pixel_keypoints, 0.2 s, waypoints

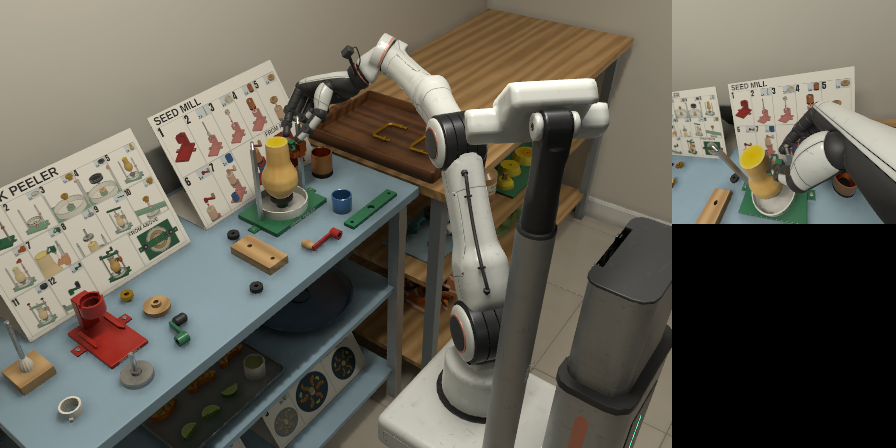R -102 -223 1639, -47 88 1, -70 -38 61, 9, tips 21 45 176, 22 88 178, 9 62 102, -14 58 92, -31 56 81. Base. Camera 985, -4 -80 -59

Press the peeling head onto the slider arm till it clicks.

R480296495459363500454359497t500500500i500500500m500500503r500499502l501500501 B500500500
